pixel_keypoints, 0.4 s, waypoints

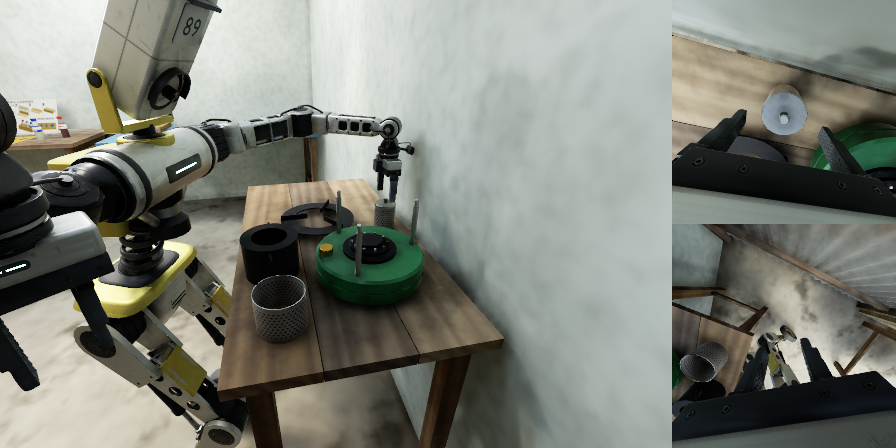R -250 120 282, 1 89 46, -67 34 -66, 45. L 167 -105 1016, 1 89 46, 22 44 -87, 100. Base. Camera 1290, -1 -89 -45

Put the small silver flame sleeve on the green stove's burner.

R167526501272661501185727501 L550417519 B500500500
